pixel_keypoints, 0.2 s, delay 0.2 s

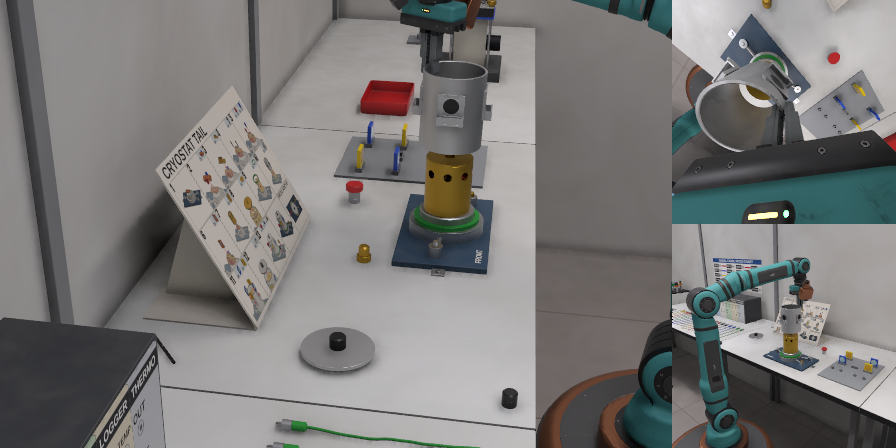R 170 -284 1770, -2 90 44, -76 -29 58, 5. Camera 827, 1 -90 -44

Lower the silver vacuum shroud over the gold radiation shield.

R595181505596281505588277503
